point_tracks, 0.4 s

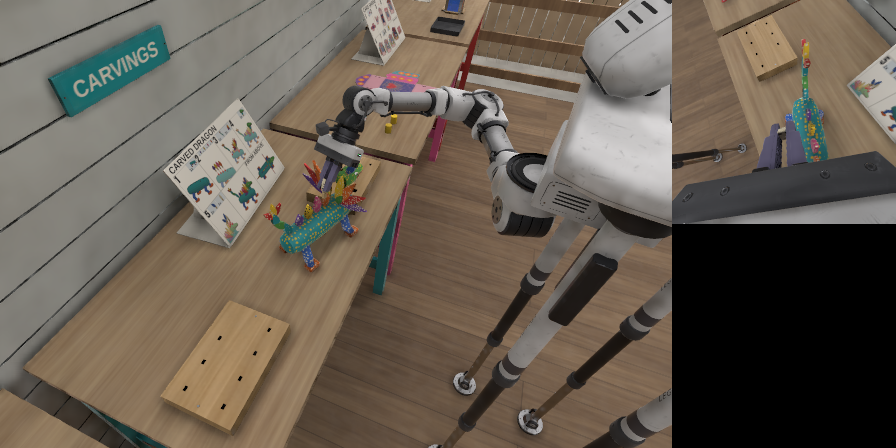R -29 -99 1007, -38 89 26, -80 -46 39, 8. Base. Camera 933, 2 -69 -72
0: (341.6, 140.3, 0.977)
1: (327.8, 186.8, 1.002)
2: (319.2, 182.2, 1.013)
base: (0.000, 0.000, 0.000)

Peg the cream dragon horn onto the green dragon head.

0: (357.6, 110.4, 1.018)
1: (341.3, 154.6, 1.046)
2: (335.5, 151.5, 1.054)
